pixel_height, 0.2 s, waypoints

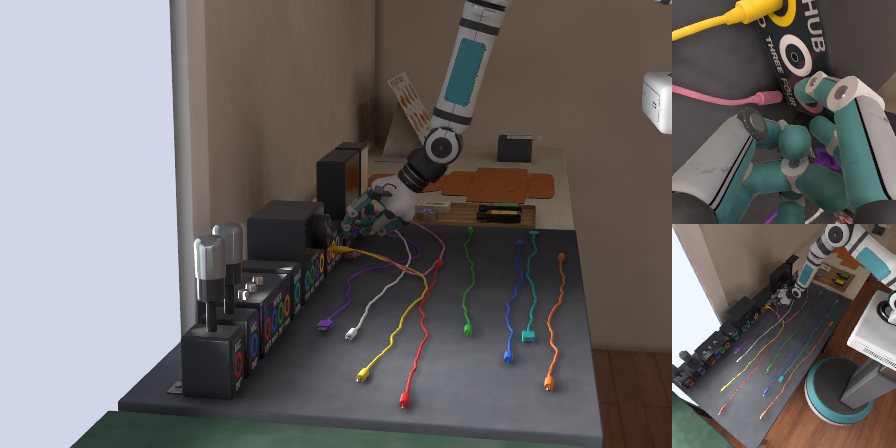R 44 472 2031, -64 75 14, -2 -20 98, 27, tips 0 14 125, 27 -9 149, 18 25 149, 15 -11 103, 22 8 80. Base. Camera 519, 0 21 98, 100 0 0

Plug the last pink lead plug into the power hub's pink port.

R364236050500513499502t500513477i492503498m492489498r497494491l498498514 B500500500
